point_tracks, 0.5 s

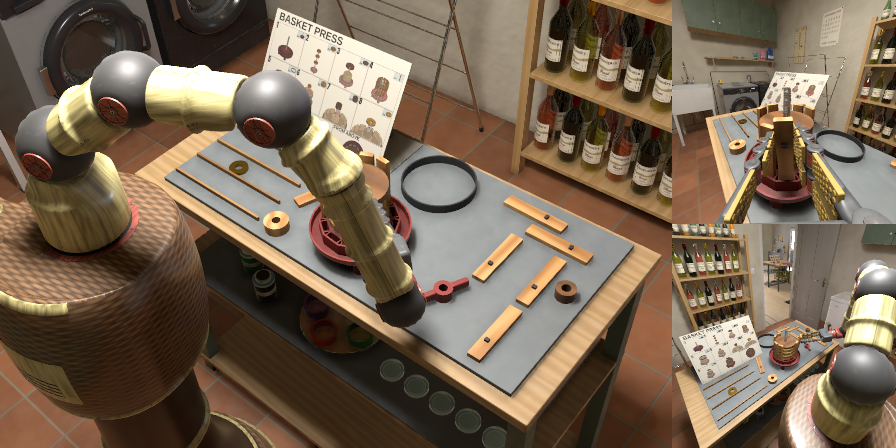R 59 -16 1587, -18 -54 82, 97 -24 6, 29. Base. Camera 1315, -7 -70 -71
0: (379.1, 249.3, 1.488)
1: (353.2, 217.6, 1.586)
2: (377.3, 211.6, 1.588)
base: (0.000, 0.000, 0.000)

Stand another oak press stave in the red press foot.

0: (381.5, 243.8, 1.497)
1: (357.2, 215.9, 1.599)
2: (376.6, 211.5, 1.602)
